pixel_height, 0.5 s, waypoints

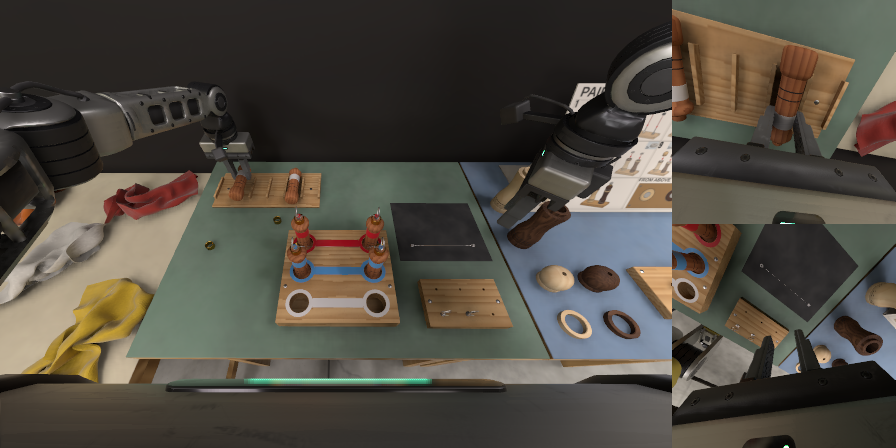R 290 293 229, 0 100 0, 64 0 77, 30. L -270 444 484, 0 100 0, -100 0 0, 27. Base. Head 0 55. Camera 489, 0 82 57, 100 0 0

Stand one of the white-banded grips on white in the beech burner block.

R510212196 L203120236499499500473 B500500500
